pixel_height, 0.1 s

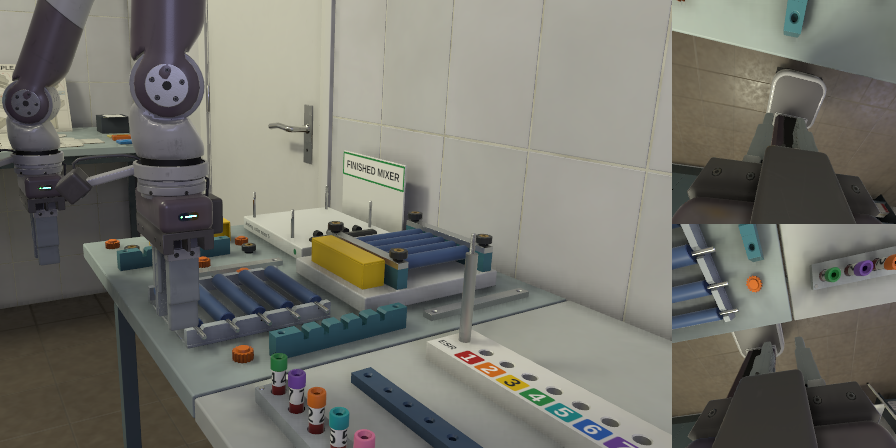R -155 248 587, 0 100 -1, 52 0 -86, 31. L -428 290 891, 0 100 -1, 54 -1 -84, 31. Base. Camera 339, 1 25 97, 100 -3 0

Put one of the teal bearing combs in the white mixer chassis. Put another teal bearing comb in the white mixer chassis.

R175310090500500500500 L045252049500500500500 B506516510
